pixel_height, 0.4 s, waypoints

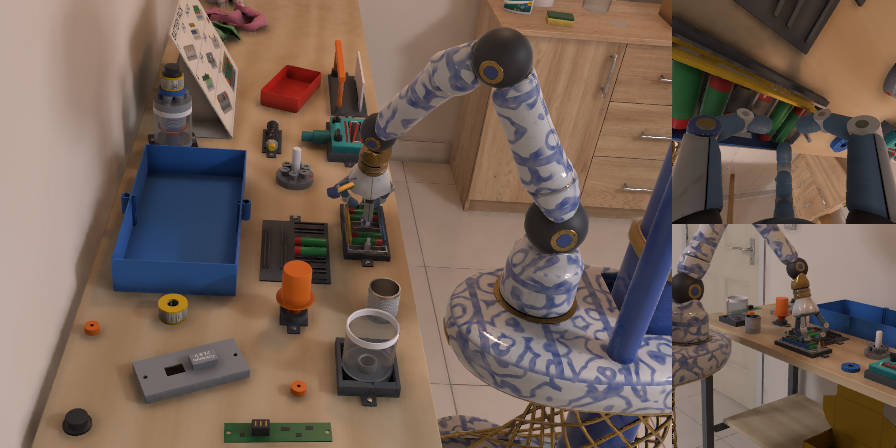R 150 960 1487, 0 94 34, -6 -34 94, 30, tips 0 -23 132, 20 11 132, -20 12 132. Base. Camera 994, 5 56 83, 100 -9 0

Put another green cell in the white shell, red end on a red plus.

R357205058494500500501t500500500i500500500m500500500 B500500500
